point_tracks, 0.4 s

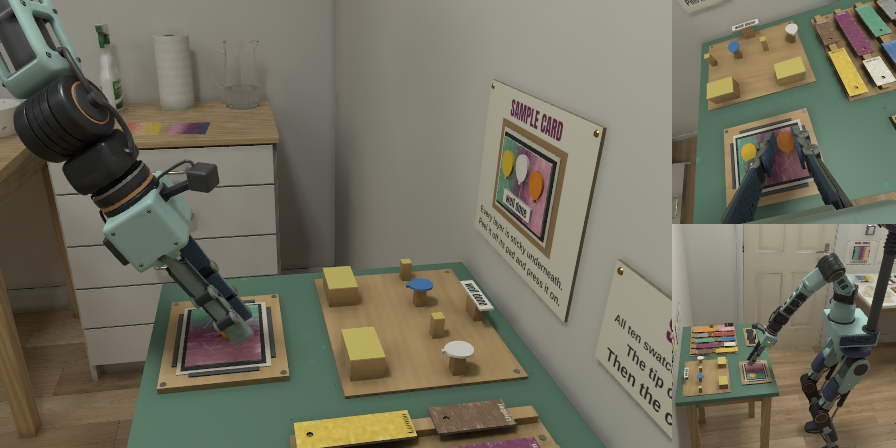R -119 109 672, 50 75 43, 17 41 -90, 29. Camera 428, 1 -91 -41
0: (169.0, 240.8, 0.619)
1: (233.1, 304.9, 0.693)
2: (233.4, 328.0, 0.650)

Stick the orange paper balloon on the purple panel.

0: (169.0, 248.2, 0.623)
1: (232.5, 312.0, 0.696)
2: (232.7, 334.5, 0.654)
